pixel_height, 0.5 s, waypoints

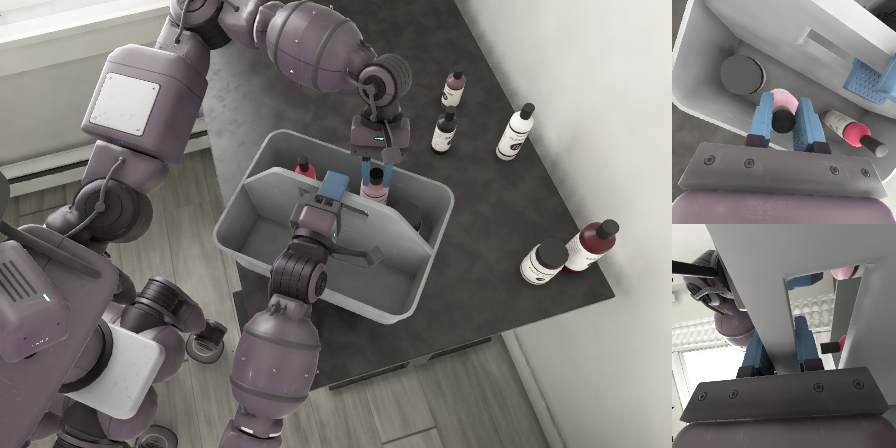R -16 738 410, 34 0 94, 0 100 0, 25. L 54 771 447, -5 87 -49, -100 0 9, 25. Camera 1020, -2 91 42, 100 2 0

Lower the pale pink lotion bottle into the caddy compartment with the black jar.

R335184283500500499475 L372191192500500500496
